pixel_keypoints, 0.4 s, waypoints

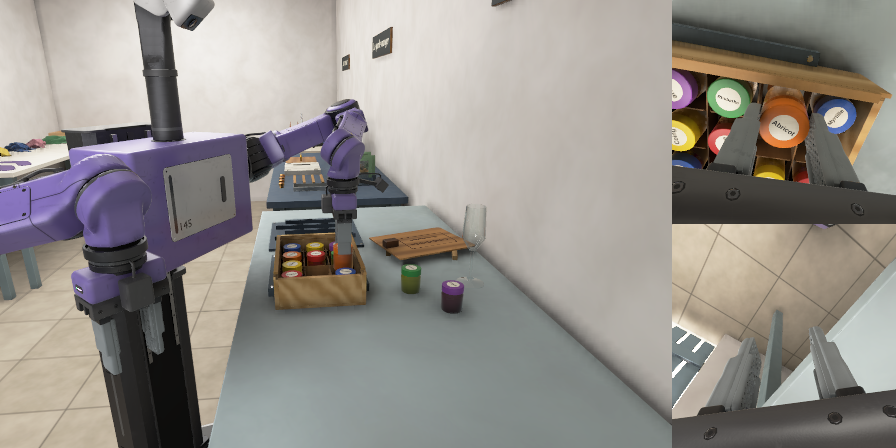R -262 165 570, 1 95 30, 63 -24 74, 46. L 16 46 982, 1 95 30, 9 30 -95, 43. Base. Camera 434, -1 -95 -30

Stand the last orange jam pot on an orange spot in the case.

L506460505508545508505531501 B500500500
